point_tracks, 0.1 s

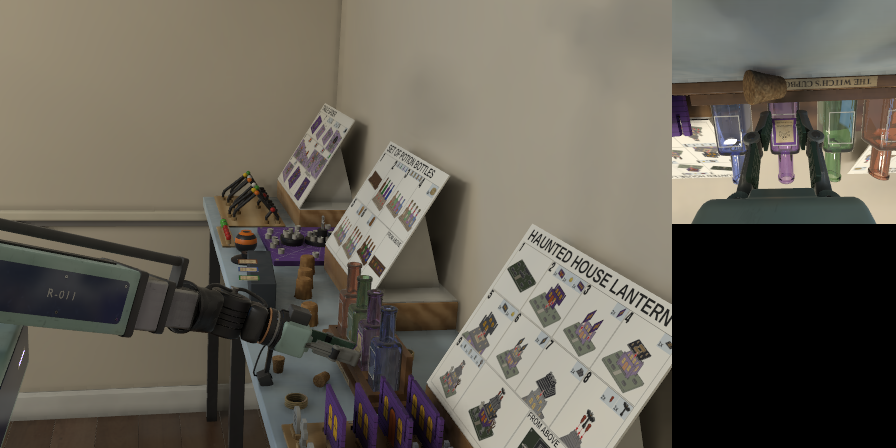R 21 222 1464, 90 33 30, -22 -25 94, 32. Base. Camera 1429, 5 -97 -25
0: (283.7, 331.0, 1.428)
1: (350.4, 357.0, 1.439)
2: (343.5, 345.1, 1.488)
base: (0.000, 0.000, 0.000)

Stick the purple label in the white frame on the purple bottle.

0: (283.6, 331.1, 1.428)
1: (351.3, 358.9, 1.432)
2: (342.4, 343.6, 1.495)
